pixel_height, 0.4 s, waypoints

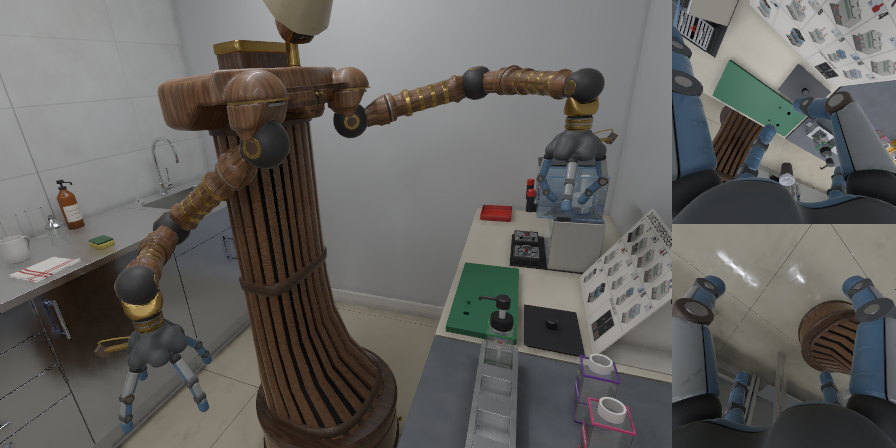R -450 639 675, 0 100 0, 49 0 87, 195, tips 0 -110 179, 109 0 179, 0 109 179, -109 0 179. L 601 343 957, 0 100 0, 84 0 -54, 44, tips 0 31 179, 144 0 159, 0 -32 179, -146 0 158. Base. Camera 695, -3 36 93, 100 9 0

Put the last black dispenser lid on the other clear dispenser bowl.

R170388056t500500500i500500500m500500500r500500500 L563233282500473500499t500500500i502500499m500500500r500500499 B500500500
